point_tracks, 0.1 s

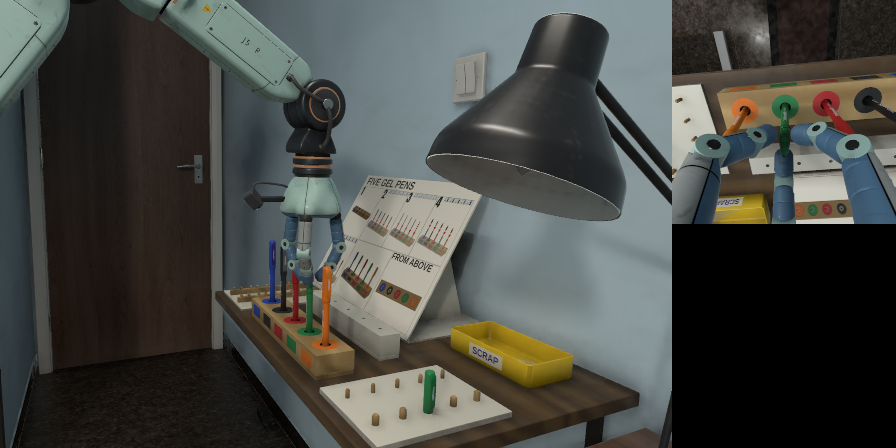R -40 76 781, -3 99 13, 16 -13 98, 15, tips 0 -16 147, 14 8 146, -13 8 146. Base. Camera 309, 2 -99 -13
0: (311.0, 194.4, 0.765)
1: (306.8, 274.7, 0.763)
2: (311.7, 269.6, 0.798)
3: (0.000, -0.016, 0.147)
4: (0.014, 0.008, 0.146)
5: (-0.013, 0.008, 0.146)
base: (0.000, 0.000, 0.000)

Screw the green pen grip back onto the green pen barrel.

0: (311.1, 194.3, 0.765)
1: (312.3, 274.7, 0.764)
2: (306.5, 269.5, 0.797)
4: (0.013, 0.008, 0.146)
